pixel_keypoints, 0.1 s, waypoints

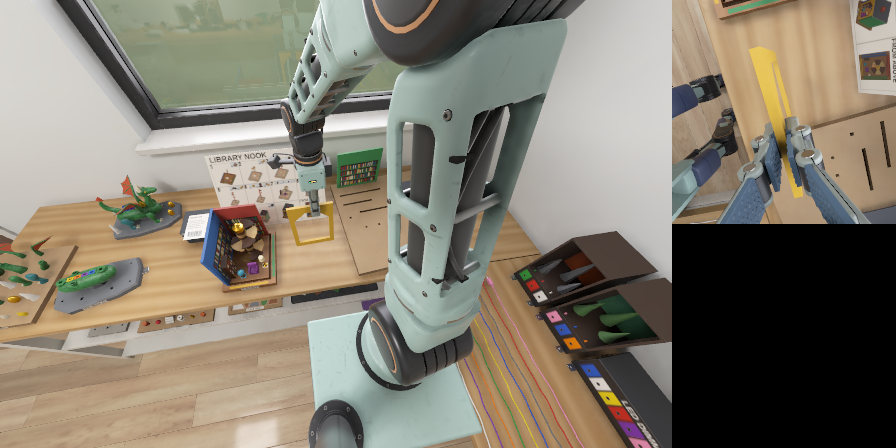R -61 -44 652, 1 58 81, -20 -80 57, 7. Base. Head -10 55. Camera 1570, 0 -57 -82

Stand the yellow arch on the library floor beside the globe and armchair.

R455452469463501473462494467 B500500500 E502499
